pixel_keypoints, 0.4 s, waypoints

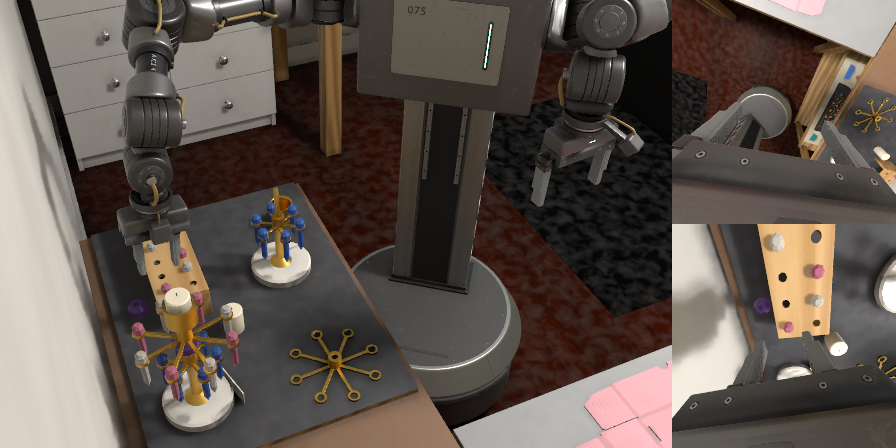R -315 68 1359, -6 78 62, 88 -25 40, 50. L 383 -62 1266, 0 74 67, -88 32 -35, 110. Base. Camera 1116, 0 -74 -67

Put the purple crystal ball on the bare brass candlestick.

R298483508284561516324563499 L744353500 B500500500
